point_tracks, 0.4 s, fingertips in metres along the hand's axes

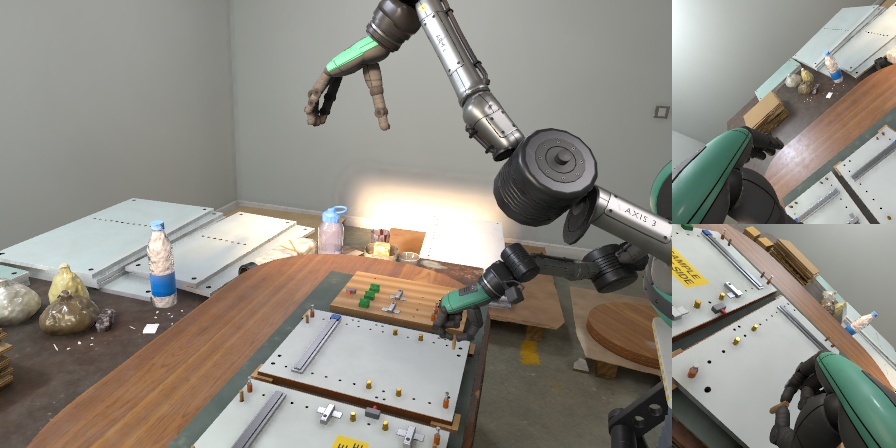R 251 251 1087, -7 94 34, -98 -13 15, 0, tips 18 35 106, 19 54 108, 6 44 64, -10 42 57, -22 41 52. L 25 -173 842, -2 94 33, 90 16 -41, 96, tips 15 12 123, 21 -106 124, 4 -106 125, -13 -107 122, -28 -104 102. Base. Camera 884, 2 -94 -33
0: (460.6, 290.2, 1.045)
1: (456.7, 340.7, 1.085)
2: (447.2, 339.2, 1.088)
3 thumb: (0.018, 0.035, 0.106)
4 index: (0.019, 0.054, 0.108)
5 middle: (0.006, 0.044, 0.064)
6 ring: (-0.010, 0.042, 0.057)
7 little: (-0.022, 0.041, 0.052)
10: (352.4, 42.8, 0.803)
11: (382.8, 122.1, 0.819)
12: (319.3, 116.6, 0.866)
13 thumb: (0.015, 0.012, 0.123)
14 index: (0.021, -0.106, 0.124)
15 middle: (0.004, -0.106, 0.125)
16 ring: (-0.013, -0.107, 0.122)
17 little: (-0.028, -0.104, 0.102)
base: (0.000, 0.000, 0.000)

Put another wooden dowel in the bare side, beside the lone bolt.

0: (458.4, 323.4, 0.988)
1: (453.8, 375.5, 1.028)
2: (443.8, 373.7, 1.030)
3 thumb: (0.018, 0.038, 0.104)
4 index: (0.019, 0.051, 0.105)
6 ring: (-0.011, 0.042, 0.057)
7 little: (-0.021, 0.041, 0.052)
10: (352.4, 42.7, 0.802)
11: (382.8, 122.0, 0.818)
12: (319.3, 116.6, 0.866)
